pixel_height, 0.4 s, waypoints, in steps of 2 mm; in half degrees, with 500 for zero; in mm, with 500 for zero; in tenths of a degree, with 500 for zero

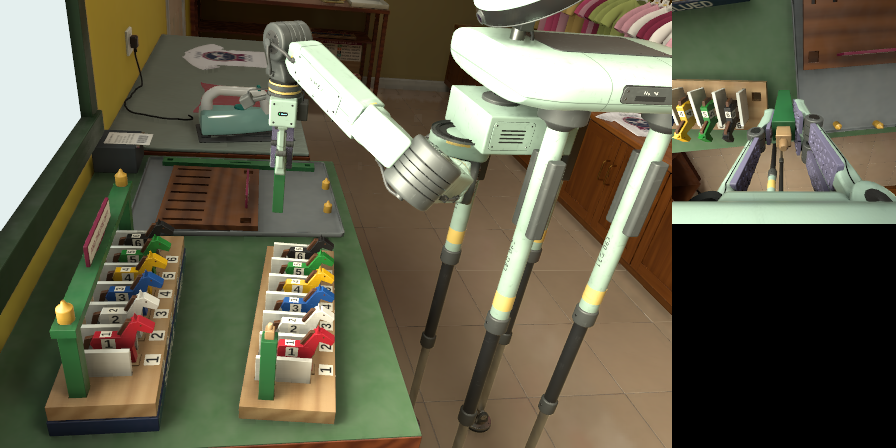R -65 479 1047, 0 100 1, -3 -1 100, 22. Base. Camera 1524, 5 50 86, 99 -10 0

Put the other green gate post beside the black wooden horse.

R287191508499502500490 B500500500
